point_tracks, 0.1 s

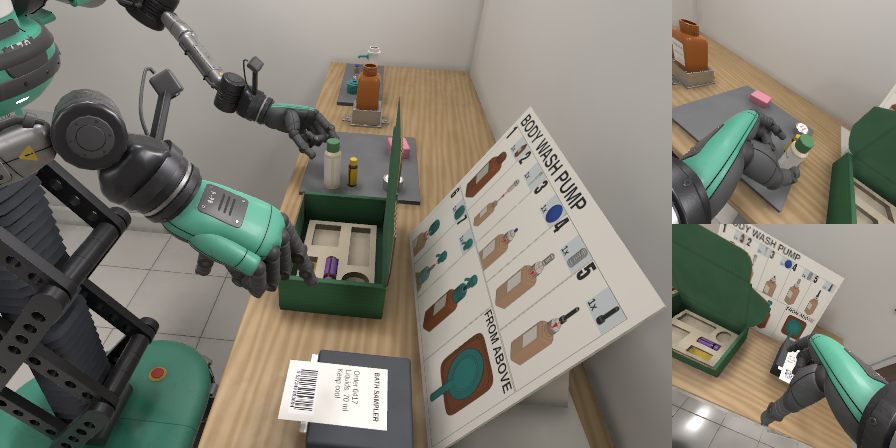R -85 52 513, -2 65 76, 99 9 -5, 72, tips 15 -12 123, 15 105 124, 6 44 75, -10 40 66, -21 39 60. L -26 -155 977, 55 81 -22, -75 36 -55, 32, tips 15 -14 124, 15 -79 126, 7 -44 74, -10 -40 66, -22 -39 60. Base. Camera 535, 4 -81 -59
0: (241.8, 193.6, 0.422)
1: (214.2, 267.1, 0.516)
2: (298.5, 275.6, 0.511)
3: (0.015, -0.012, 0.123)
4: (0.015, 0.105, 0.124)
5: (0.006, 0.044, 0.075)
6: (-0.010, 0.040, 0.066)
7: (-0.021, 0.039, 0.060)
10: (291.2, 103.1, 1.004)
11: (312.4, 150.7, 0.963)
12: (331.7, 143.8, 0.991)
13: (0.015, -0.014, 0.124)
14: (0.015, -0.079, 0.126)
15: (0.007, -0.044, 0.074)
16: (-0.010, -0.040, 0.066)
17: (-0.022, -0.039, 0.060)
base: (0.000, 0.000, 0.000)

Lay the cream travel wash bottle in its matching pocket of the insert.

0: (242.3, 194.1, 0.422)
1: (214.8, 267.4, 0.516)
2: (298.7, 275.9, 0.511)
4: (0.015, 0.106, 0.124)
7: (-0.021, 0.038, 0.060)
10: (296.1, 113.6, 1.006)
11: (318.1, 161.2, 0.966)
12: (335.9, 154.6, 0.993)
13: (0.015, -0.018, 0.124)
14: (0.015, -0.076, 0.125)
15: (0.006, -0.044, 0.074)
17: (-0.021, -0.039, 0.059)
